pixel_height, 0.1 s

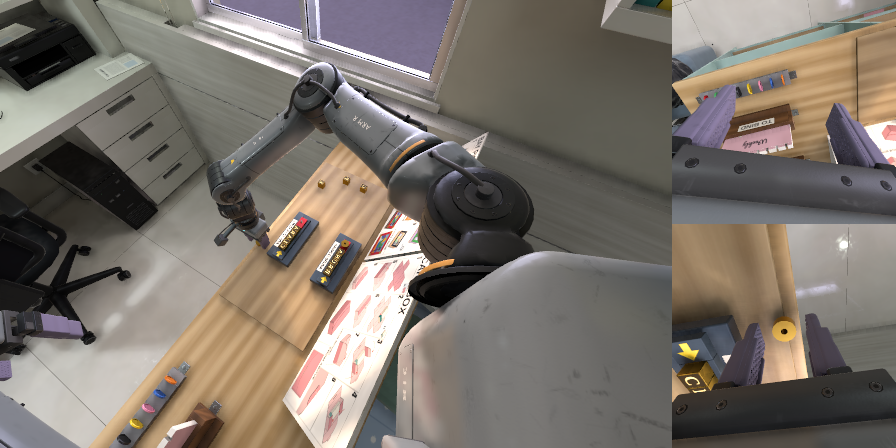R -245 763 379, 0 100 0, -86 0 51, 44. L -470 465 38, 1 100 6, 83 -4 56, 94. Base. Head -81 60. Camera 795, 0 87 50, 100 0 0

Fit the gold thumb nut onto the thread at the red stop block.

R258240028500500500500 L036349330
